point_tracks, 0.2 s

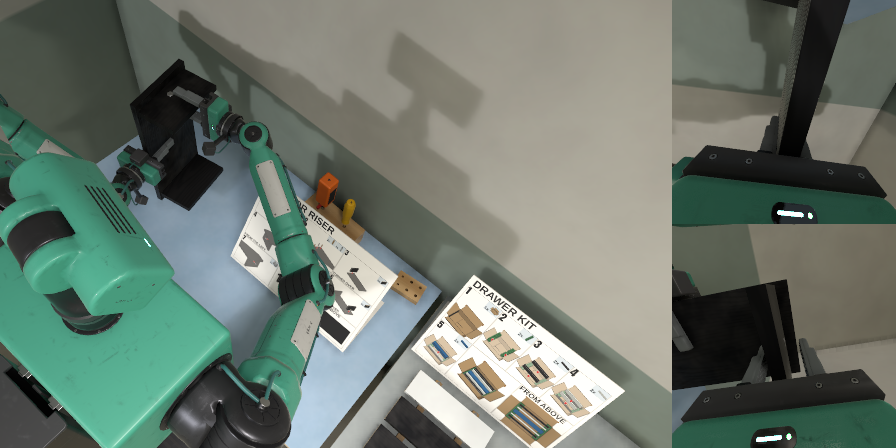R -365 -291 1219, -87 -48 13, 14 -48 -86, 44. L -453 -220 1376, 47 -74 48, -87 -47 13, 16. Base. Camera 1378, 14 -48 -86
0: (222.9, 122.4, 1.204)
1: (181.5, 108.4, 1.247)
2: (178.4, 89.6, 1.192)
10: (134.6, 171.2, 1.318)
11: (158.8, 137.0, 1.378)
12: (170.0, 143.1, 1.373)
base: (0.000, 0.000, 0.000)

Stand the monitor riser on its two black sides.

0: (223.0, 122.9, 1.205)
1: (181.6, 108.8, 1.247)
2: (178.5, 90.1, 1.192)
10: (134.7, 170.9, 1.316)
11: (161.3, 137.6, 1.374)
12: (167.6, 141.0, 1.371)
